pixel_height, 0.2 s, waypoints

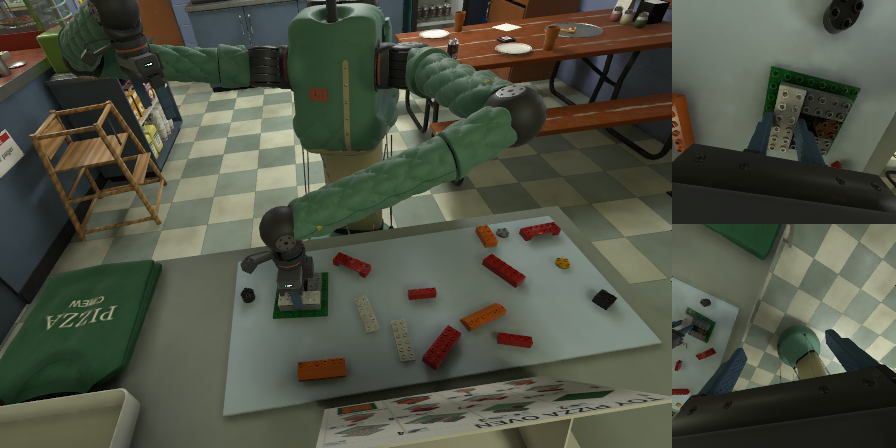R -449 329 819, 0 100 0, -73 0 68, 110. L -138 666 508, 0 100 0, 0 0 100, 31. Base. Camera 715, -5 66 75, 100 8 0

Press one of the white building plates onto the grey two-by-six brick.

R156107386500500500500 L299299029500500500469
